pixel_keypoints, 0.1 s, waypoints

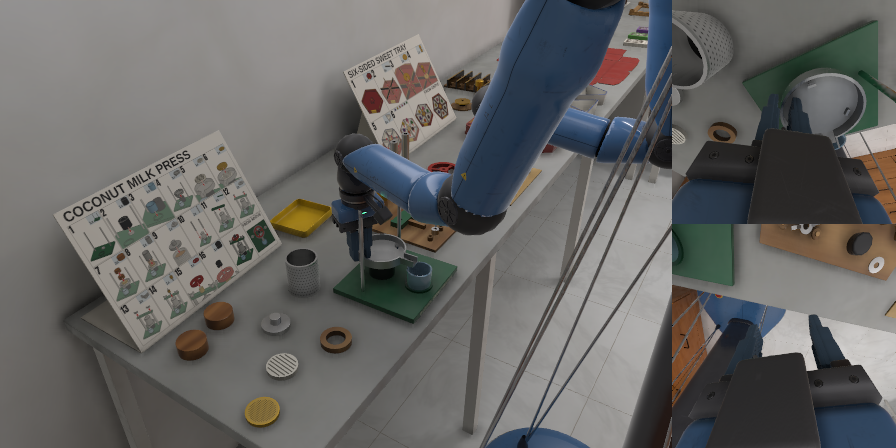R 314 -45 1274, 5 84 54, 21 -54 82, 61. L 50 57 1221, 6 84 54, 93 -24 27, 16. Base. Camera 788, -6 -84 -54

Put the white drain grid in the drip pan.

R648392500644482500644455500 L518456493529528493512535493 B500500500
